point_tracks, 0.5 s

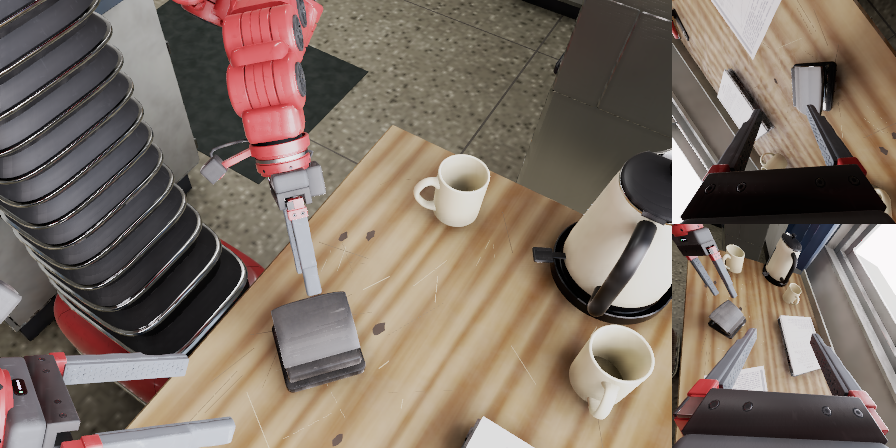R -113 136 478, 77 9 63, 56 36 -75, 80. L -36 61 753, 18 93 31, -22 -27 94, 65. Camera 1617, -1 -58 -81
0: (25.4, 411.4, 0.403)
1: (169.2, 361.6, 0.515)
2: (218.1, 434.3, 0.440)
10: (286.4, 180.3, 0.715)
11: (300.4, 260.9, 0.793)
12: (312.2, 284.9, 0.713)

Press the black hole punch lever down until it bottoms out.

0: (25.5, 410.9, 0.403)
1: (169.2, 361.5, 0.515)
2: (218.1, 434.0, 0.441)
10: (285.9, 173.9, 0.706)
11: (299.0, 254.3, 0.790)
12: (313.1, 282.2, 0.697)
